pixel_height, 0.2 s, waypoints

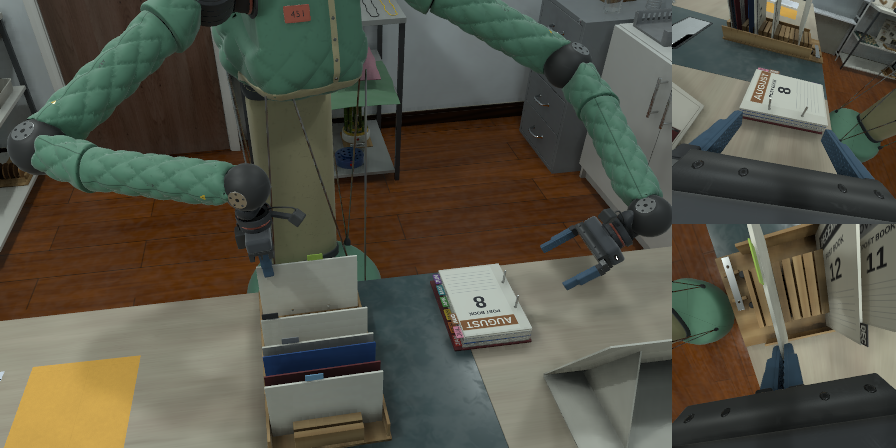R -168 826 908, 9 100 1, 14 0 -99, 3. L 453 885 964, -84 54 -10, -12 0 99, 110. Base. Camera 1012, -2 62 79, 100 3 0

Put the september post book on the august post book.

R264248240500500500497 L557264127 B500500500
